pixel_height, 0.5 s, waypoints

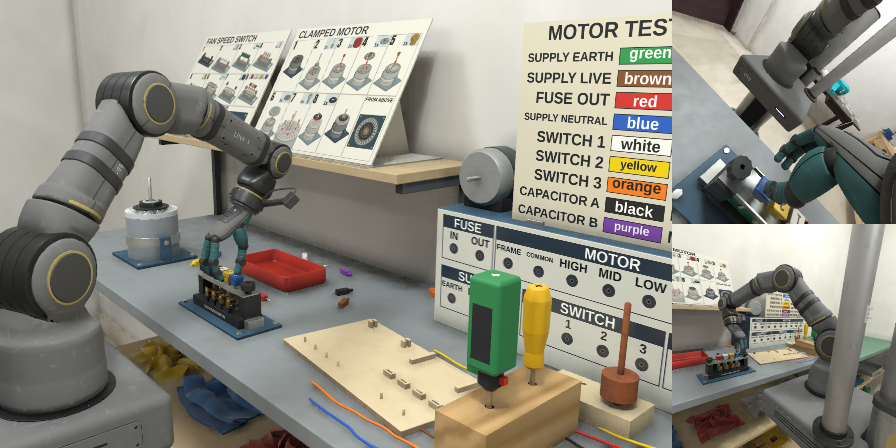R -190 344 1084, 2 100 1, -78 2 -63, 24, tips 12 21 104, 20 57 105, 5 58 105. Base. Camera 442, 0 23 97, 100 0 0

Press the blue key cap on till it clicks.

R226265109499500501499t500500500i500500500m500500500 B500500500
